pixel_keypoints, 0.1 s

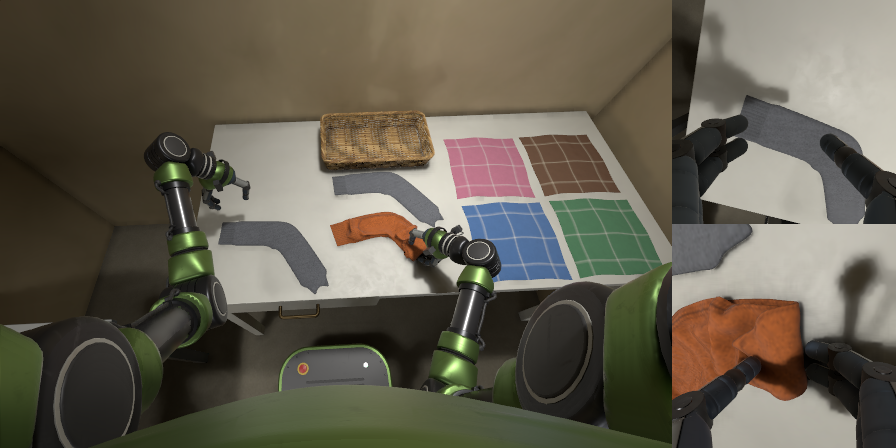R 252 78 909, -20 23 95, 61 79 -7, 40, tips 0 -30 146, 12 27 146, -12 28 146. L -309 -72 872, 0 47 88, 95 -27 14, 65, tips 0 42 146, 12 -40 147, -12 -40 147. Base. Head -3 62. Camera 1664, 0 -47 -88

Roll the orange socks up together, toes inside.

R601528503576527502586547504t500505499i500498500m500498500 L380425500411456501379468499t500500500i500500500m500500500 B500500500
